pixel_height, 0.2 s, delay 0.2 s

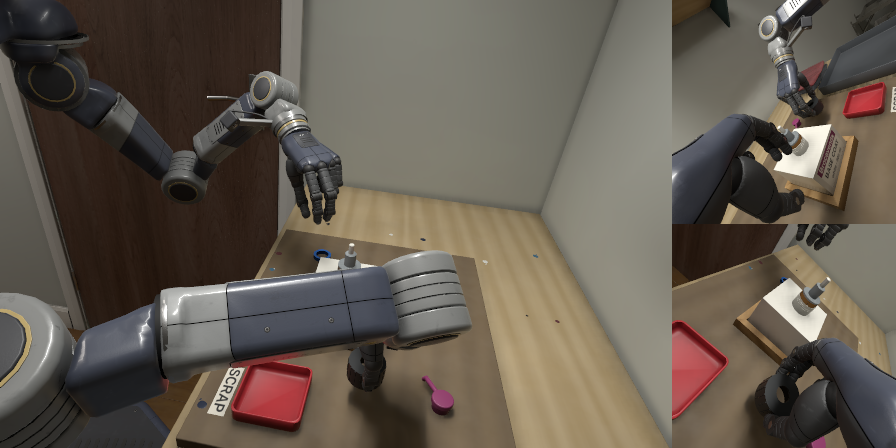R 77 431 393, -1 100 1, 2 -1 100, 41, tips 16 18 124, 24 75 125, 6 74 125, -10 43 56, -22 41 51. L -10 344 637, 22 94 -27, -48 35 80, 42, tips 15 -18 124, 24 -75 125, 6 -76 125, -10 -40 66, -21 -39 60. Base. Camera 514, 4 49 87, 100 -8 0

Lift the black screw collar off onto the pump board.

R364385043499501500485t501519496i498489498m500492498r500500500l500500500 L332209199521520512499t500500500i500500500m500499500r500500500l500500500 B500500500
